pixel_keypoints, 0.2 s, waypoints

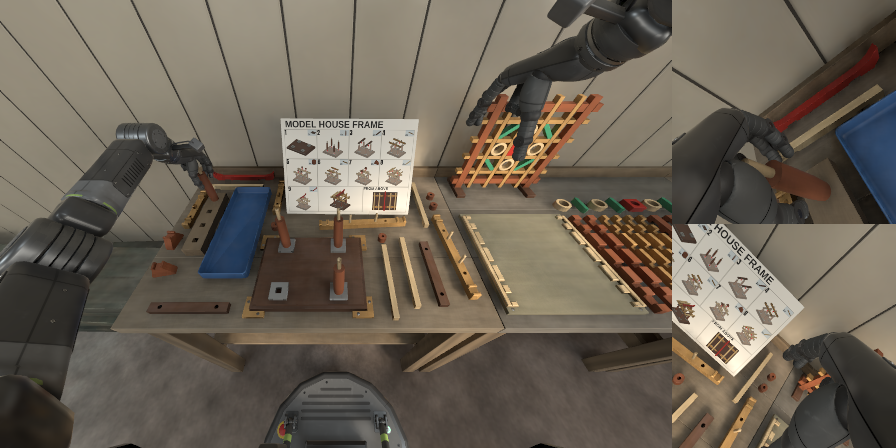R 271 -152 380, 0 66 75, -17 -74 65, 96, tips 15 -12 123, 23 106 124, 6 106 125, -10 40 66, -21 39 60. L -426 -144 726, -1 66 75, 2 75 -66, 42, tips 15 -18 125, 23 -75 125, 6 -75 126, -10 -40 66, -22 -39 59. Base. Head 0 45. Camera 1348, 0 -66 -75

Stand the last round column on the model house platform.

R707232500t500500500i499500500m499500500r500500500l500500500 L350383502365444498373423506t500500500i500500500r500500499l500500500 B500500500 E500499
